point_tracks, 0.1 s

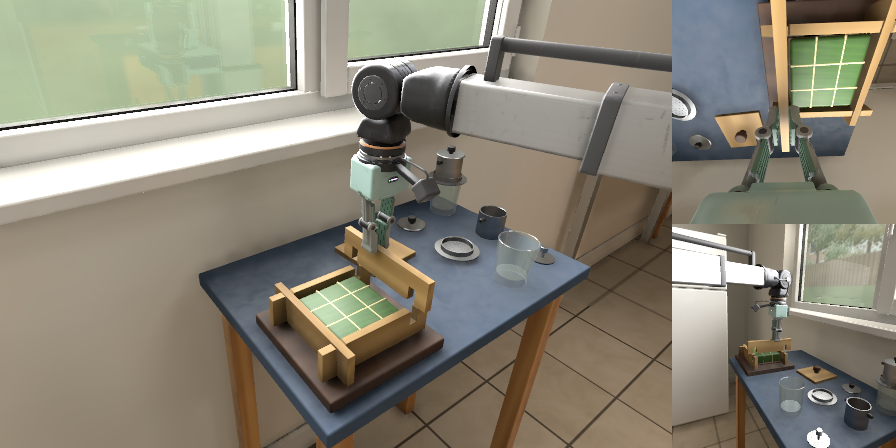R 61 26 691, -2 88 48, -81 27 -52, 11. Base. Camera 492, 2 -88 -48
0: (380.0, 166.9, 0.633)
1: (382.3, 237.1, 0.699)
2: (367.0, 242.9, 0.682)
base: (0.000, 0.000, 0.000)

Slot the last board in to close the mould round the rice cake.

0: (379.8, 168.5, 0.633)
1: (379.4, 239.6, 0.696)
2: (369.5, 243.3, 0.685)
